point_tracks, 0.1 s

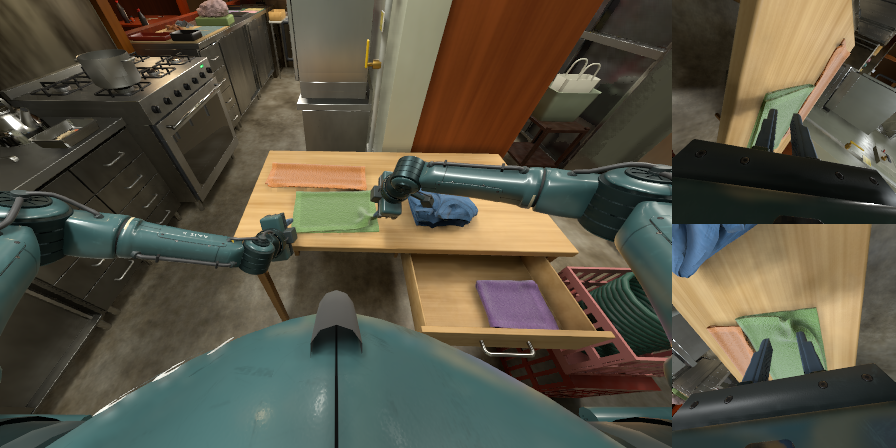R 123 -48 658, -12 25 96, -7 96 -26, 35. L -133 7 649, 13 -27 95, -17 -95 -25, 20. Base. Head 0 49. Camera 1345, 0 -66 -75
0: (391.9, 190.8, 0.543)
1: (377.2, 197.8, 0.665)
2: (376.7, 215.5, 0.651)
10: (272.7, 239.5, 0.534)
11: (287.5, 218.8, 0.644)
12: (290.6, 231.8, 0.654)
base: (0.000, 0.000, 0.000)
head: (0.001, 0.851)

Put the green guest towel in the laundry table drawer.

0: (393.4, 190.9, 0.529)
1: (378.1, 198.1, 0.651)
2: (377.7, 216.1, 0.637)
10: (270.3, 239.8, 0.522)
11: (285.8, 218.5, 0.631)
12: (289.0, 231.8, 0.641)
head: (0.002, 0.851)
